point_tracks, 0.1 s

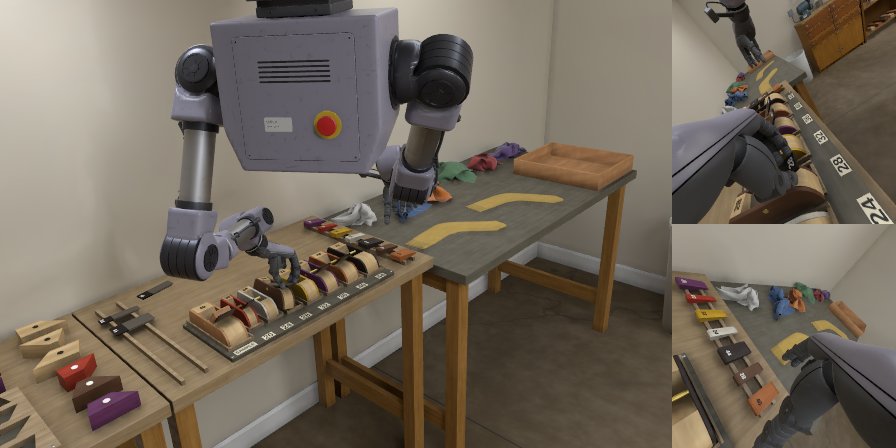R 172 -29 1804, 1 94 35, 38 -32 87, 96, tips 15 -12 123, 26 105 124, 5 106 125, -16 106 122, -40 102 103. L -131 156 1607, 15 91 38, -70 37 -61, 20, tips 15 -30 124, 22 -66 125, 5 -63 125, -12 -43 56, -28 -40 51. Base. Camera 1698, -6 -92 -39
0: (393.1, 175.0, 1.763)
1: (386.1, 219.6, 1.754)
2: (397.6, 207.7, 1.855)
3: (0.015, -0.012, 0.123)
4: (0.026, 0.105, 0.124)
5: (0.005, 0.106, 0.125)
6: (-0.016, 0.106, 0.122)
7: (-0.040, 0.102, 0.103)
10: (277.9, 240.7, 1.561)
11: (280.6, 284.2, 1.595)
12: (291.6, 277.8, 1.619)
13: (0.015, -0.030, 0.124)
14: (0.022, -0.066, 0.125)
15: (0.005, -0.063, 0.125)
16: (-0.012, -0.043, 0.056)
17: (-0.028, -0.040, 0.051)
base: (0.000, 0.000, 0.000)

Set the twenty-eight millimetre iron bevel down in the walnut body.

0: (393.0, 174.9, 1.763)
1: (386.0, 219.5, 1.754)
2: (397.5, 207.5, 1.855)
10: (277.2, 241.4, 1.571)
11: (282.9, 284.5, 1.601)
12: (288.9, 281.3, 1.614)
13: (0.023, -0.076, 0.097)
14: (0.020, -0.038, 0.113)
15: (0.005, -0.040, 0.111)
16: (-0.012, -0.042, 0.056)
17: (-0.027, -0.040, 0.051)
